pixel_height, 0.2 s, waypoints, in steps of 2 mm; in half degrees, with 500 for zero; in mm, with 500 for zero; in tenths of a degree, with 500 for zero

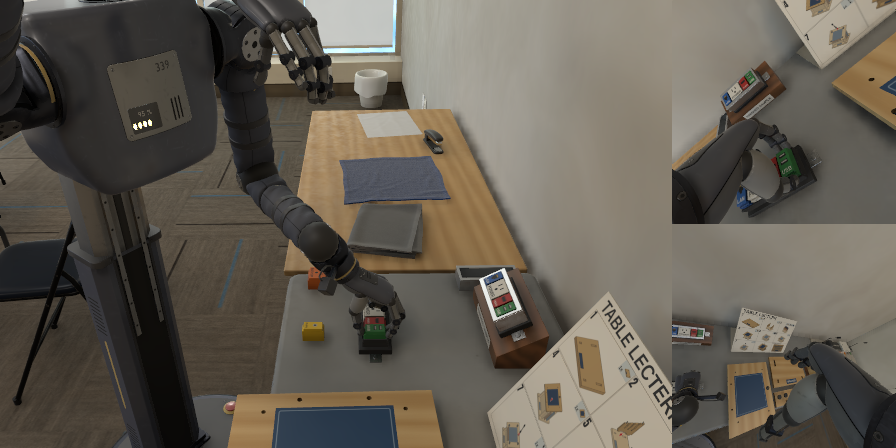R -64 207 732, 0 100 0, 79 0 -61, 96, tips 15 -12 123, 21 106 124, 4 106 125, -13 107 122, -28 104 102. L 61 729 844, 0 100 0, -100 0 2, 38, tips 15 -20 124, 23 -73 125, 6 -73 125, -10 -42 56, -22 -42 51. Base. Camera 1517, -1 50 87, 100 2 0

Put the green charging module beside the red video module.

R291081656 L374328395500501500501t500502500i500499500m500499500r500501501l500500500 B500500500
